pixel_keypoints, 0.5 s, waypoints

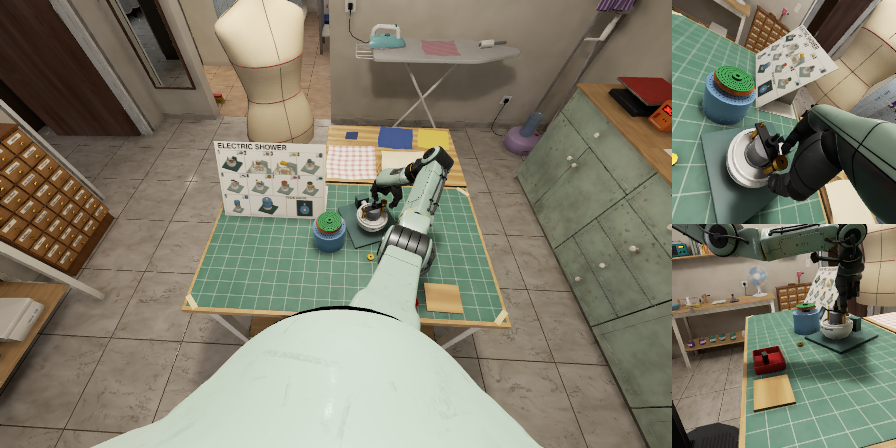R 178 -85 977, 0 59 81, -83 -45 32, 25, tips 20 25 149, 20 87 150, 8 52 90, -13 48 79. Camera 1750, 0 -58 -81

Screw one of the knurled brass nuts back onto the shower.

R552428500554467500539460498t500500500i500501500m500500499r500500499
